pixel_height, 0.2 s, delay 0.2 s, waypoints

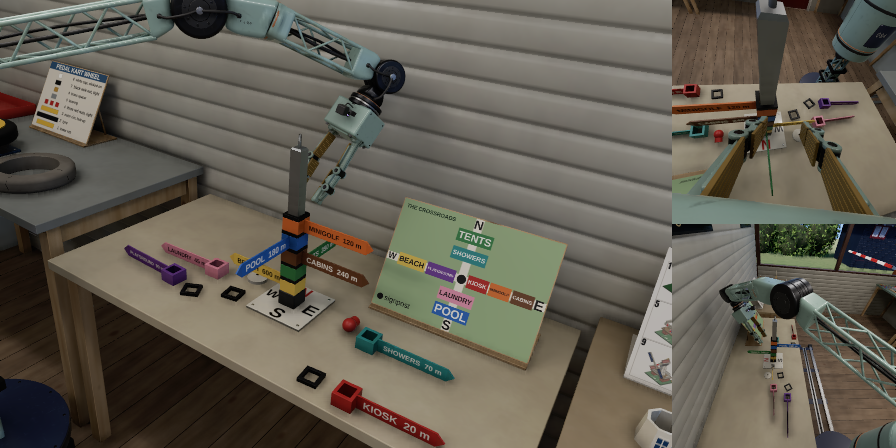R -22 536 1290, -49 80 -34, -66 -9 74, 66. Camera 839, 4 44 90, 100 -8 0

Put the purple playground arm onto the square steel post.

R311177303514532502499
